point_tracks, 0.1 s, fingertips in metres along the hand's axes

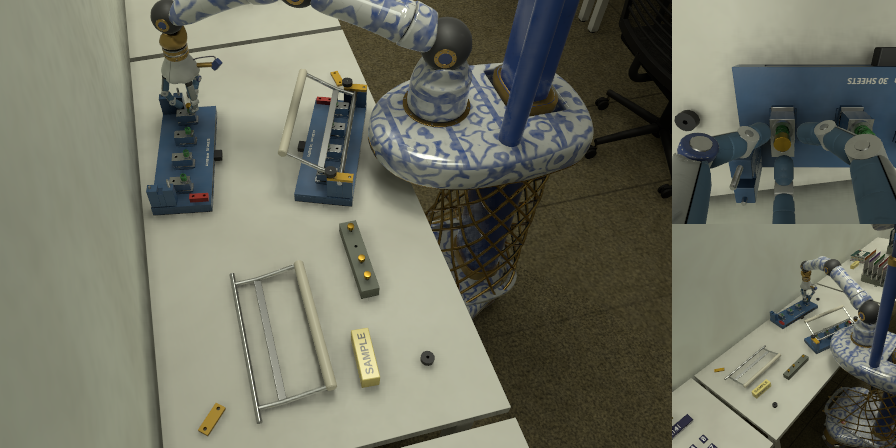R -378 -310 1610, 0 62 78, -42 71 -56, 27, tips 0 -22 147, 19 11 147, -19 11 147. Base. Camera 1158, 0 -62 -78
0: (178.1, 63.5, 1.516)
1: (192.5, 96.3, 1.623)
2: (182.2, 107.5, 1.597)
3 thumb: (0.000, -0.022, 0.147)
4 index: (0.019, 0.011, 0.147)
5 middle: (-0.019, 0.011, 0.147)
base: (0.000, 0.000, 0.000)

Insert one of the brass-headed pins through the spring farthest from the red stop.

0: (176.4, 56.7, 1.501)
1: (191.0, 90.3, 1.608)
2: (180.6, 101.5, 1.581)
3 thumb: (0.000, -0.022, 0.146)
